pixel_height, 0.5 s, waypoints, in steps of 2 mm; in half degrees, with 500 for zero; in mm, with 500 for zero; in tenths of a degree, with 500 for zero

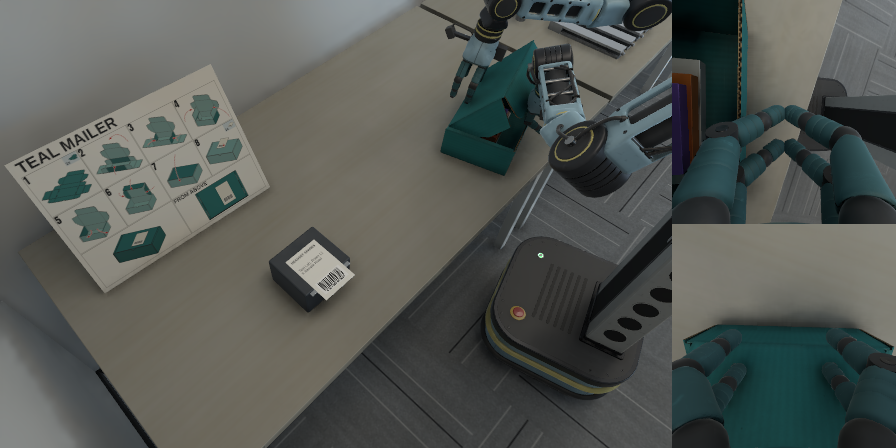R 312 748 946, -10 99 2, 46 3 89, 75, tips 19 -45 131, 19 46 131, -19 46 131, -19 -46 131. L 494 788 849, 33 92 21, 87 -20 -45, 0, tips 19 7 130, 19 -6 130, -19 -6 130, -19 7 130. Base. Camera 1619, -1 81 58, 100 1 0

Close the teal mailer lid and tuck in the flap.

R475084438496500492501t500500500i500500500m500499500r500501501 L544124414503500505500t500499499i500503499m500503499r500496499 B500500500
